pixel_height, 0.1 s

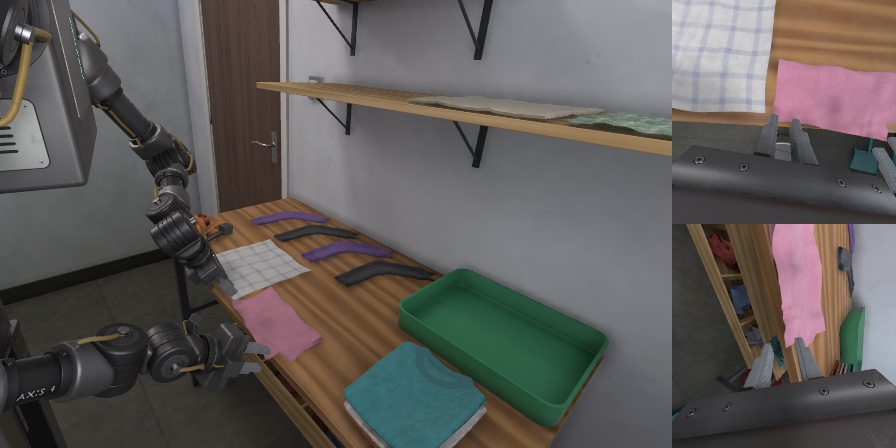R -133 575 564, 60 59 54, 44 -81 39, 31. L -236 515 729, 38 86 33, 54 9 -84, 18. Base. Camera 585, 2 41 91, 100 -5 0

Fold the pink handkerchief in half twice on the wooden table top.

R262355010 L229287070 B500500500
